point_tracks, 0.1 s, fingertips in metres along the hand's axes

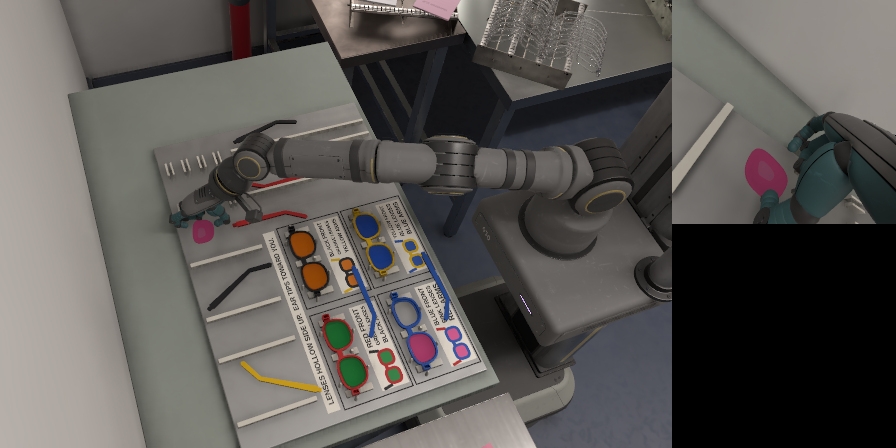R -250 5 1219, -8 52 85, -99 7 -14, 30, tips 13 10 91, 13 69 91, 5 37 62. Base. Camera 1088, 9 -52 -85
0: (194.2, 189.3, 1.116)
1: (214.3, 224.5, 1.222)
2: (187.0, 226.4, 1.215)
3 thumb: (0.013, 0.010, 0.091)
4 index: (0.013, 0.069, 0.091)
5 middle: (0.005, 0.037, 0.062)
base: (0.000, 0.000, 0.000)

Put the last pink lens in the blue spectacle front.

0: (195.1, 194.6, 1.130)
1: (214.9, 229.0, 1.235)
2: (187.8, 230.9, 1.228)
